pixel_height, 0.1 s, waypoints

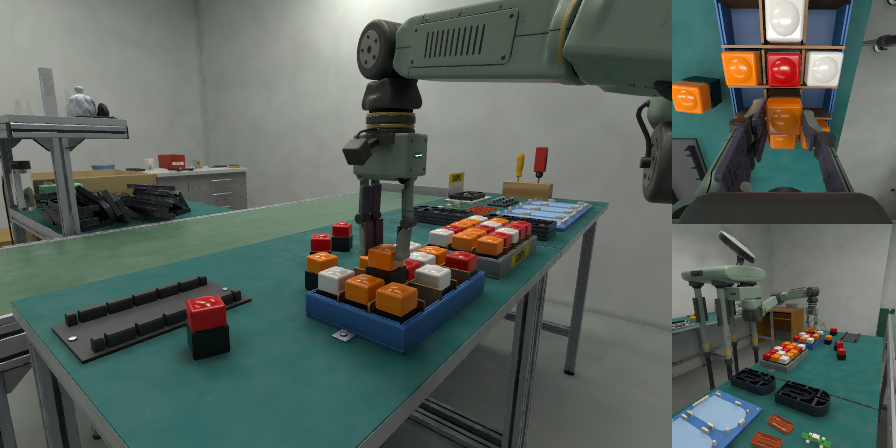R 71 136 510, 0 100 0, 76 0 -65, 38. Base. Camera 241, 0 21 98, 100 0 0

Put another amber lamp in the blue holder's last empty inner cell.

R385261079501502501491 B500500500
